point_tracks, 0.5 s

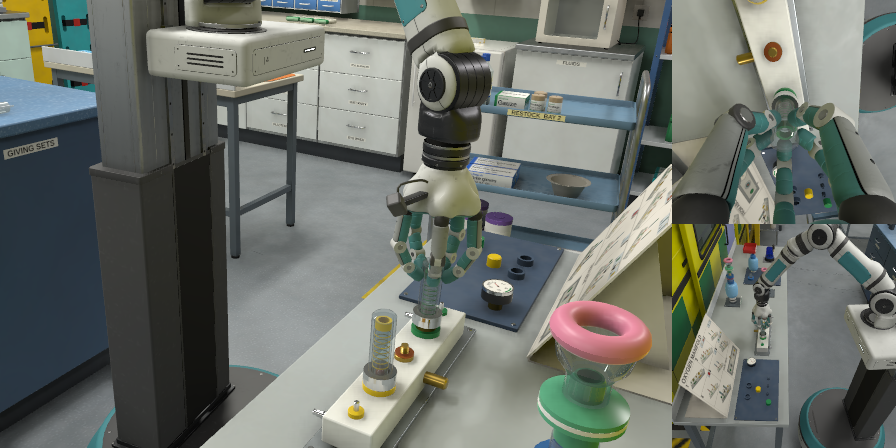R 131 62 884, -4 93 37, 11 -37 92, 23, tips 0 -19 147, 19 -6 146, 12 16 146, -11 16 147, -18 -6 146. Base. Camera 515, 4 -93 -38
0: (441.5, 184.6, 0.840)
1: (432.8, 275.9, 0.864)
2: (431.8, 262.1, 0.904)
3: (0.000, -0.019, 0.147)
4: (0.019, -0.006, 0.146)
5: (0.012, 0.016, 0.146)
6: (-0.011, 0.016, 0.147)
7: (-0.018, -0.006, 0.146)
base: (0.000, 0.000, 0.000)

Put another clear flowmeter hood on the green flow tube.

0: (441.0, 187.9, 0.842)
1: (431.1, 276.3, 0.873)
2: (432.6, 267.4, 0.899)
3: (0.000, -0.005, 0.140)
4: (0.003, -0.002, 0.137)
5: (0.001, 0.002, 0.136)
6: (0.000, -0.001, 0.136)
7: (-0.002, 0.001, 0.136)
